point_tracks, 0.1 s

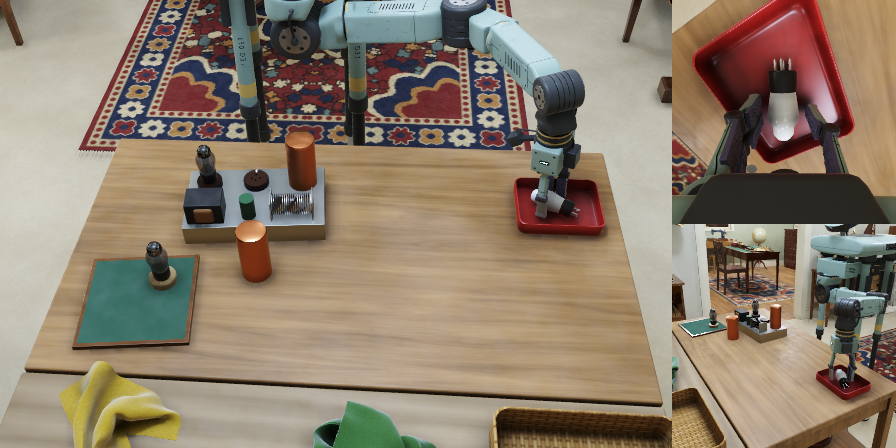R 413 -50 1476, 12 72 68, -53 63 -57, 56. Base. Camera 1081, -3 -69 -73
0: (551.9, 148.9, 1.394)
1: (554.5, 185.8, 1.498)
2: (540.0, 209.6, 1.455)
base: (0.000, 0.000, 0.000)

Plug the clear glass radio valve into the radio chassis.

0: (551.4, 145.7, 1.390)
1: (554.0, 182.9, 1.494)
2: (539.4, 206.8, 1.450)
